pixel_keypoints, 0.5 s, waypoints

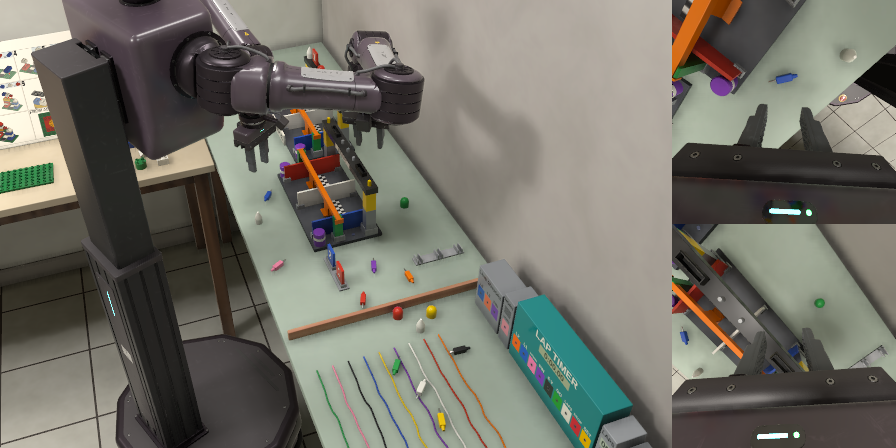R 82 -200 1754, 9 60 80, 96 16 -24, 42. L -200 -159 1873, 3 77 64, -56 54 -62, 38. Base. Camera 1963, -3 -77 -64

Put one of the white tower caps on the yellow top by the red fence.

R549311486541368485560383472 L415409466410474471430462465 B500500500
